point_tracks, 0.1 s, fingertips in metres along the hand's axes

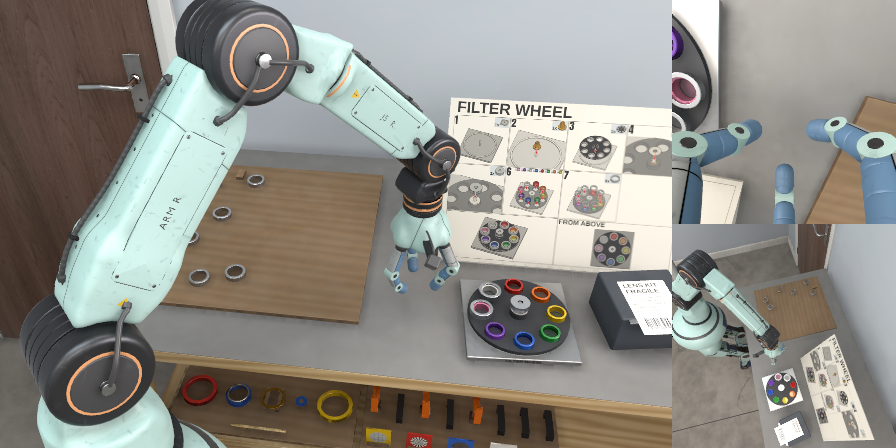R 136 90 1081, 3 78 63, -91 -24 34, 45, tips 0 -30 146, 26 15 146, -26 16 146. Base. Camera 829, -2 -78 -63
0: (420.1, 220.8, 1.006)
1: (434.8, 282.0, 1.070)
2: (397.9, 271.5, 1.092)
3 thumb: (0.000, -0.030, 0.146)
4 index: (0.026, 0.015, 0.146)
5 middle: (-0.026, 0.016, 0.146)
base: (0.000, 0.000, 0.000)

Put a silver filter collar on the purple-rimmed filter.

0: (385.6, 215.8, 1.018)
1: (401.6, 277.5, 1.081)
2: (366.1, 266.2, 1.104)
4 index: (0.027, 0.016, 0.146)
